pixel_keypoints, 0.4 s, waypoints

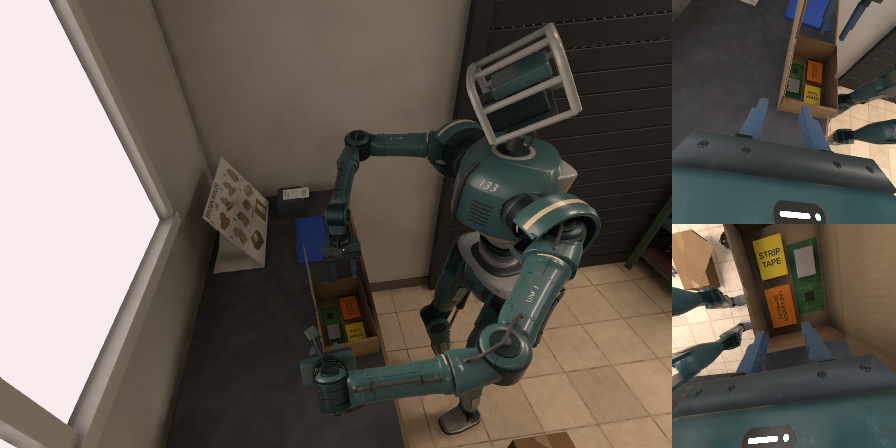R 25 160 1060, 10 89 45, -98 17 -10, 48. L -26 299 812, -10 3 99, 98 -17 11, 44. Base. Camera 944, -6 -77 -64

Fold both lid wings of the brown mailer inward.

R482477586497529553479534554 L492717500
